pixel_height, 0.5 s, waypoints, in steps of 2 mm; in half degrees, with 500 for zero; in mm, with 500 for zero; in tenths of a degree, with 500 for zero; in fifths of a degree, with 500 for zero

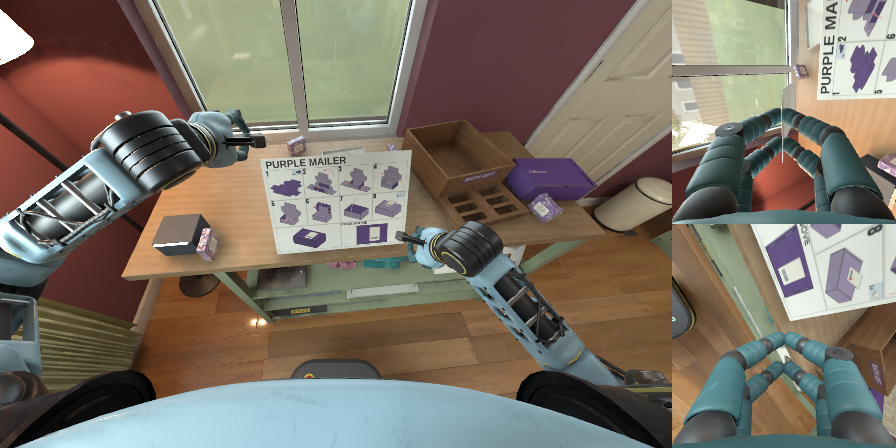R 211 501 284, 0 86 50, 29 -48 83, 0, tips 19 -6 130, 19 7 130, -19 6 130, -19 -7 130. L -198 262 404, 1 47 88, 0 88 -47, 0, tips 18 3 130, 19 -8 130, -19 -6 131, -19 4 130. Base. Head 0 54. Camera 1476, 0 81 58, 100 0 0

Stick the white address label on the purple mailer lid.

R417246488500500500501t500502499i500497498m500497499r500503499 L236134607500500500500t500490495i500523486m500523486r500484491 B533388500
